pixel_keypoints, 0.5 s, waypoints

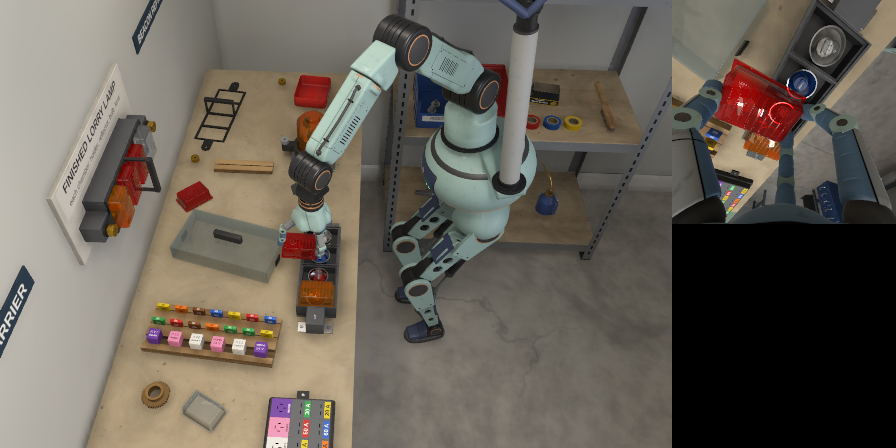R -60 49 1543, -2 65 76, 100 5 -2, 71, tips 0 -78 146, 20 16 149, -21 16 149. Base. Camera 1323, 0 -65 -76

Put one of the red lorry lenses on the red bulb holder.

R495513500479557500510560500t500512503i497492498m504492498 B500500500
